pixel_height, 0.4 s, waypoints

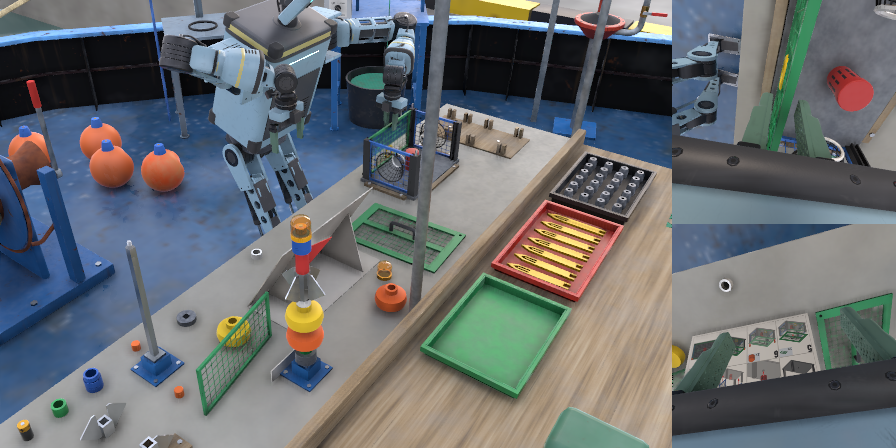R -151 951 1798, 0 100 0, 59 0 81, 110. L 210 1132 2269, -1 100 0, 81 1 -59, 24. Base. Camera 1300, 0 58 82, 100 0 0

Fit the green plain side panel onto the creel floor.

R291140349 L389122180
